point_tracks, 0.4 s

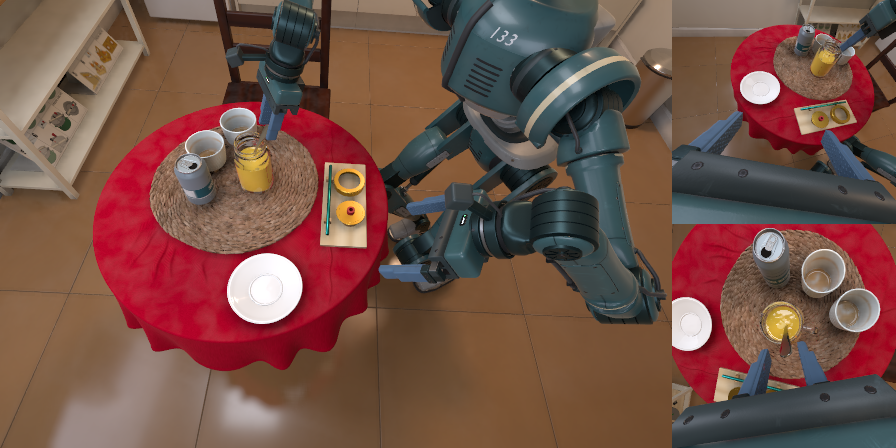R -139 -201 739, -34 59 73, -39 -79 46, 38. L 100 21 533, -68 10 73, 42 -76 50, 110. Base. Camera 706, 5 -52 -85
0: (280.7, 73.0, 0.651)
1: (271.7, 135.0, 0.725)
2: (263.1, 116.2, 0.752)
10: (481.3, 230.5, 0.446)
11: (416.1, 205.3, 0.566)
12: (387.2, 273.5, 0.501)
base: (0.000, 0.000, 0.000)

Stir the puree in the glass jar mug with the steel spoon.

0: (277.3, 81.4, 0.662)
1: (269.5, 141.6, 0.737)
2: (261.2, 122.9, 0.764)
10: (481.5, 230.5, 0.446)
11: (416.3, 205.2, 0.566)
12: (387.3, 273.5, 0.501)
base: (0.000, 0.000, -0.001)
